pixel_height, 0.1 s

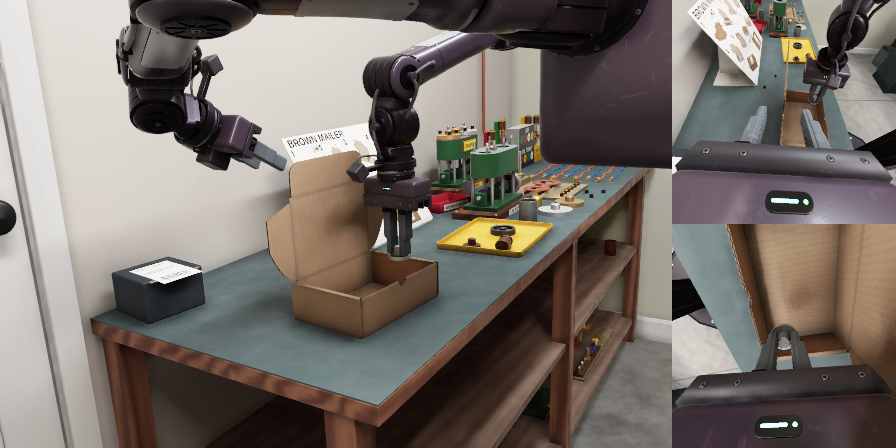R 90 297 1015, 0 100 0, -72 0 70, 17. L -116 125 937, 56 50 67, 77 0 -64, 46. Base. Camera 397, -1 24 97, 100 6 0

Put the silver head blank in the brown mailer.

R389268070499494501483 L264160273500500500500 B500500500
